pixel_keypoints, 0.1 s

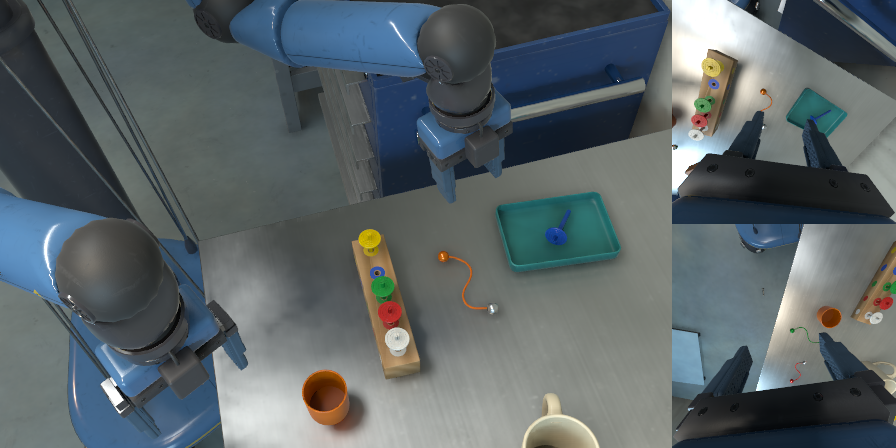R -141 160 711, 10 57 82, 76 -57 30, 94. L 164 -58 895, 21 53 82, 87 -49 9, 55. Base. Camera 1728, -10 -57 -82

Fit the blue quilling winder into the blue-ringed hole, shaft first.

R319661500 L639374519673446507640465524 B500500500
